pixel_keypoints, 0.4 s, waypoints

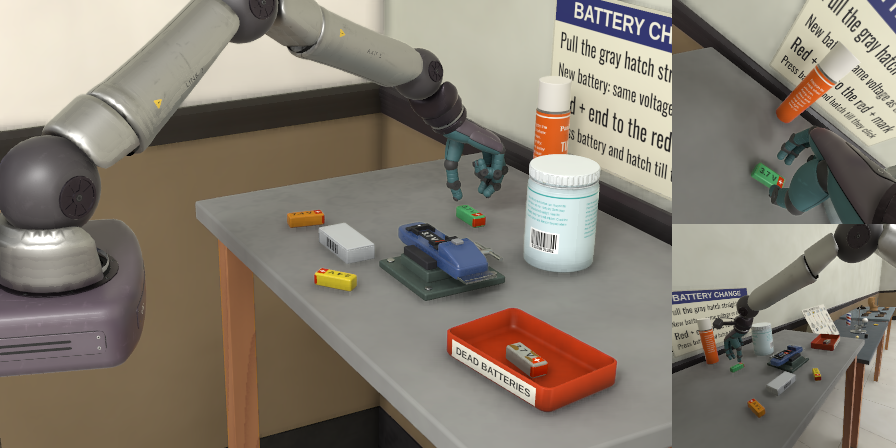R 219 -55 1780, 0 93 37, 91 -16 39, 36, tips 14 21 124, 23 72 125, 7 72 125, -10 40 66, -21 39 60. Base. Camera 1633, -1 -93 -37

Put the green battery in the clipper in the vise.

R635372507620480508644474506t501505500i500496500m500495500r500500499l500500500 B500500500
